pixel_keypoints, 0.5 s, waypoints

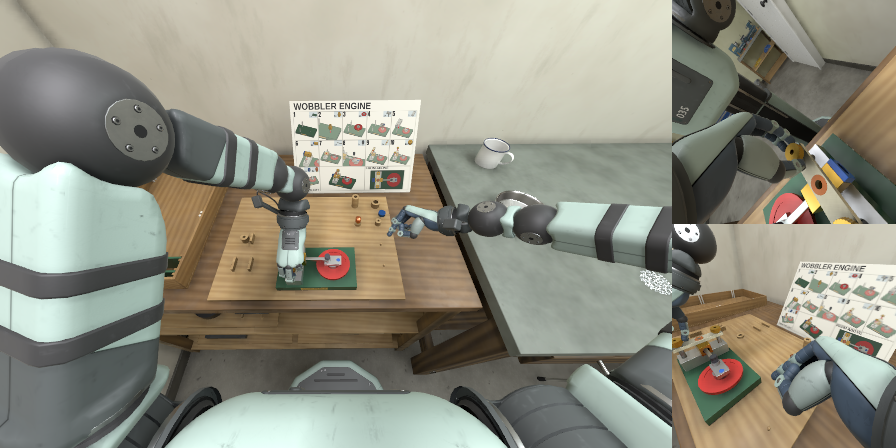R 137 24 553, -67 62 40, -35 -75 57, 0, tips 18 37 68, 14 41 105, 5 37 62, -9 34 56. L -105 103 528, -1 59 81, 4 -80 59, 22, tips 14 -21 105, 20 -55 106, 5 -56 105, -8 -36 47. Base. Head 0 53. Camera 596, 0 -60 -80

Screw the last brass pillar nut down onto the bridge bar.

R594465500555518501551508501t500500500i500500500m500500500r500500500 L444521505445556492461571511t499504499i500495500m500496500r500502508 B500500500
